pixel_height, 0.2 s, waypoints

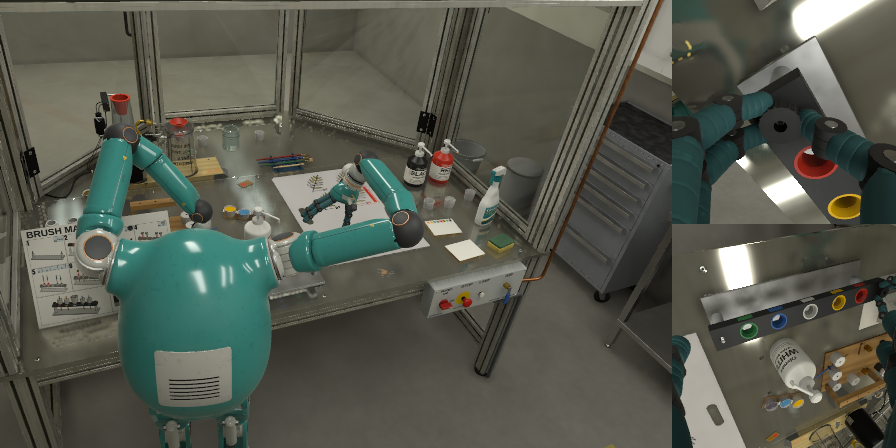R 76 991 1392, -41 91 -2, -85 -39 -34, 126, tips 0 -75 146, 12 74 147, -12 74 147. L -300 1210 1360, -1 100 0, 17 0 99, 14, tips 0 16 144, 12 -16 145, -12 -16 145. Base. Camera 1334, 6 58 81, 99 -11 0

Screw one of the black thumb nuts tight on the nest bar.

R325220343t500500500i500500500m500500500 L202271124500555500486t500473485i500522490m500523489 B500500500
